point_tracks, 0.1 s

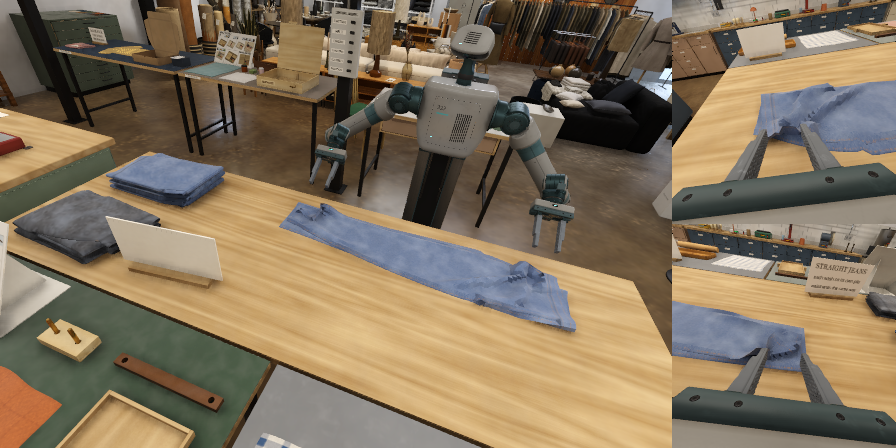R -69 -174 1355, -34 89 -32, -93 -27 24, 60. L 733 78 1131, -33 89 -32, -94 -27 23, 60. Base. Camera 1617, 8 -79 -61
0: (328.4, 157.7, 1.393)
1: (327.4, 183.6, 1.345)
2: (309.8, 179.1, 1.364)
10: (549.7, 215.1, 1.169)
11: (533.1, 242.2, 1.141)
12: (558.0, 248.7, 1.122)
base: (0.000, 0.000, 0.000)

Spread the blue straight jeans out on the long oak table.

0: (328.2, 157.5, 1.390)
1: (327.4, 183.7, 1.344)
2: (309.6, 179.1, 1.362)
10: (550.2, 214.9, 1.167)
11: (533.4, 242.2, 1.139)
12: (558.3, 248.7, 1.121)
